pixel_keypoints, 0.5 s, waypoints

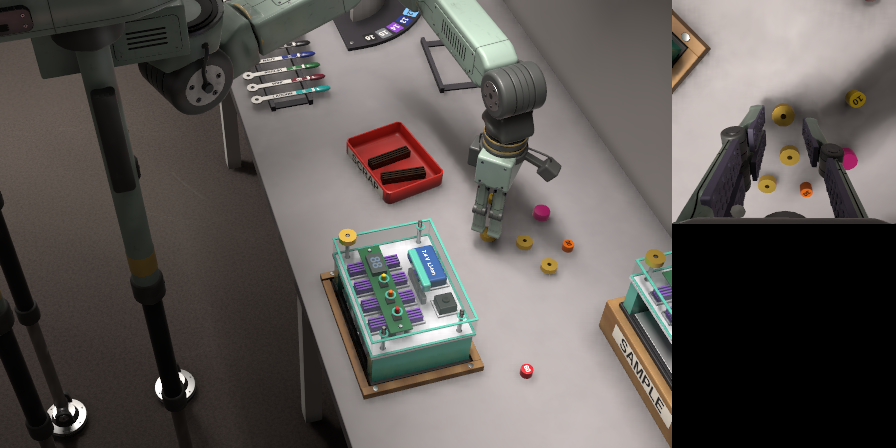R 242 -15 1499, 0 69 73, 44 -65 62, 36. Base. Camera 1135, 0 -68 -73

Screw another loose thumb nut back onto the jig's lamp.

R661423516645523516657488515 B501499500
